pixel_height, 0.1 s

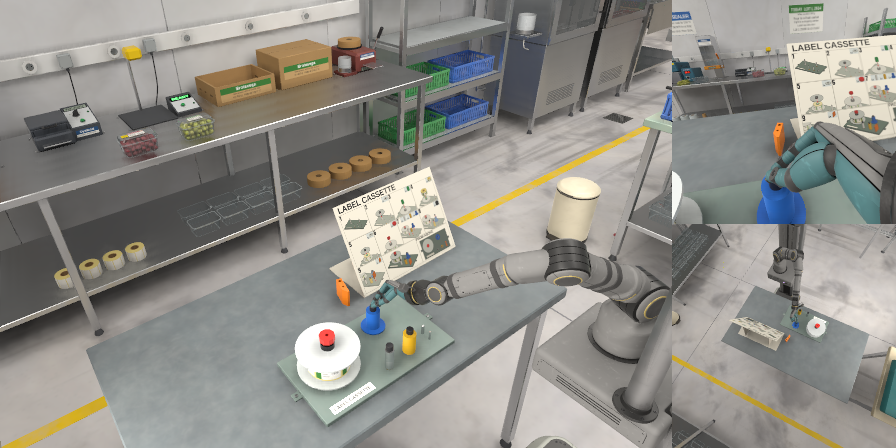R 68 957 1041, -76 65 -11, -15 -1 99, 0, tips 15 29 105, 15 39 104, 5 37 59. Base. Camera 1062, -2 55 83, 100 4 0

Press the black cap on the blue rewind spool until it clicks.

R377302114500500498500t499518493i502489495m500500498 B500500500
